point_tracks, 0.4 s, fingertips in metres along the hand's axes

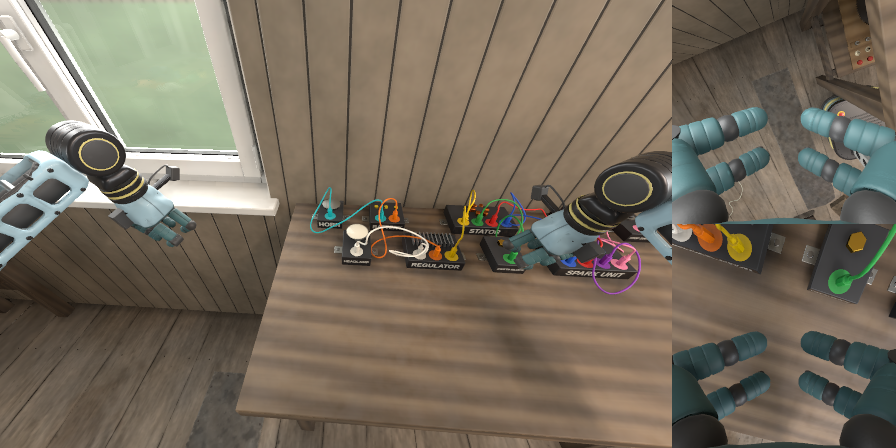R 377 70 505, -6 56 83, 97 -16 18, 22, tips 19 -19 109, 19 19 109, -19 19 109, -19 -19 109. L -338 28 534, 7 62 78, 91 28 -31, 22, tips 19 19 109, 19 -19 109, -19 -19 109, -19 19 109. Base. Camera 527, 0 -73 -68
0: (574.1, 224.5, 0.406)
1: (514.6, 259.8, 0.501)
2: (532.3, 255.8, 0.509)
3 thumb: (0.019, -0.019, 0.109)
4 index: (0.019, 0.019, 0.109)
5 middle: (-0.019, 0.019, 0.109)
6 ring: (-0.019, -0.019, 0.109)
10: (135.4, 196.8, 0.440)
11: (182.0, 239.5, 0.527)
12: (167.7, 233.5, 0.540)
13 thumb: (0.019, 0.019, 0.109)
14 index: (0.019, -0.019, 0.109)
15 middle: (-0.019, -0.019, 0.109)
16 ring: (-0.019, 0.019, 0.109)
base: (0.000, 0.000, 0.000)

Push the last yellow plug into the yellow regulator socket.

0: (603.1, 219.7, 0.392)
1: (539.0, 260.4, 0.483)
2: (556.6, 256.0, 0.492)
4 index: (0.019, 0.020, 0.109)
10: (134.7, 197.1, 0.438)
11: (181.6, 239.8, 0.526)
12: (167.3, 233.8, 0.539)
13 thumb: (0.019, 0.020, 0.109)
14 index: (0.019, -0.020, 0.109)
15 middle: (-0.019, -0.020, 0.110)
